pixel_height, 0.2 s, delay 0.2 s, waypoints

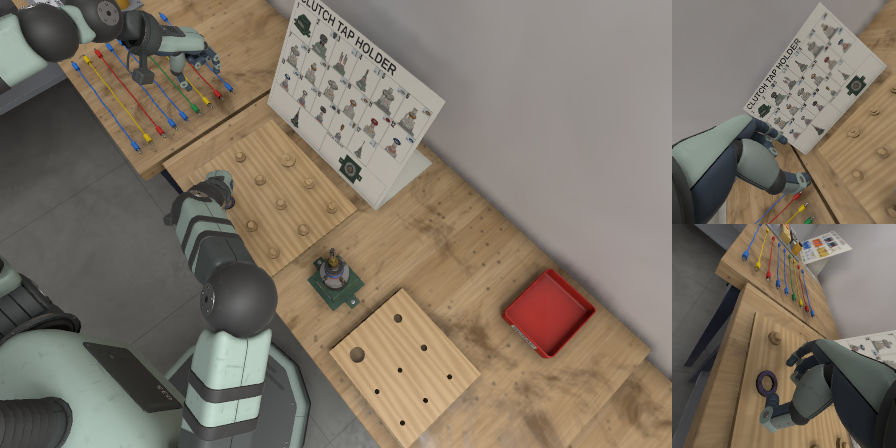R -282 810 397, -1 100 0, -15 0 99, 29, tips 13 11 90, 13 68 91, 5 37 63, -8 34 56. L -265 564 528, 0 100 -1, -77 0 -64, 31, tips 13 -9 104, 13 -70 105, 6 -36 62, -8 -34 56. Base. Camera 847, -3 93 38, 100 3 0

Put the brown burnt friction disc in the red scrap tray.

R228202008500500500499t500500500i500500500m500500499r500500501 L201076283499500500501t500501500i499499500m500500500r500500500 B500499500
